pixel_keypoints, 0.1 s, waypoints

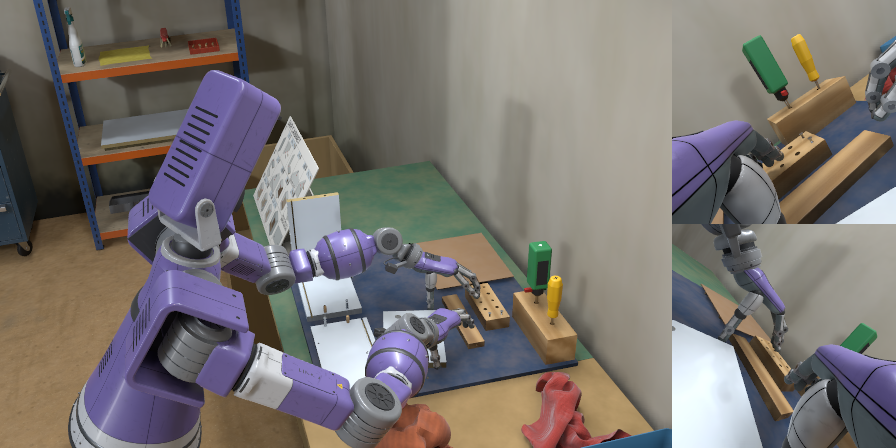R 256 270 1737, 37 64 67, 52 -74 43, 96, tips 15 -12 123, 21 105 124, 3 106 125, -13 107 122. L 290 186 1892, 37 87 33, -92 30 25, 96, tips 15 12 123, 21 -104 125, 4 -106 125, -13 -107 122. Base. Camera 1999, -6 -87 -49

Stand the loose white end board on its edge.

R596633506599709505622647506t500500500i500501500m500500500r500500500 L601555499595625499637608500t500500500i500498499m500500500r500500500 B500500500
